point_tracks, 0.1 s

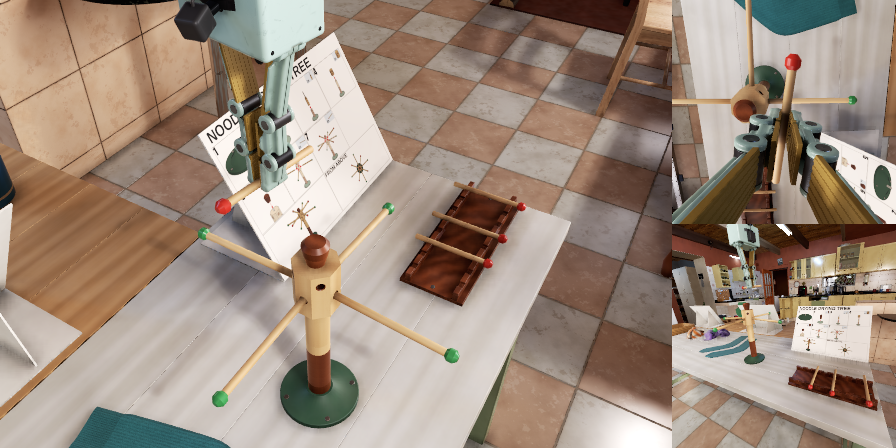R -79 -66 731, 1 73 68, -75 -44 49, 8. Camera 856, 0 -74 -67
0: (255.8, 69.7, 0.649)
1: (274.2, 169.9, 0.724)
2: (256.8, 160.0, 0.738)

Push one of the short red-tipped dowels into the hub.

0: (208.5, 97.0, 0.630)
1: (227.3, 196.9, 0.705)
2: (218.0, 187.5, 0.717)
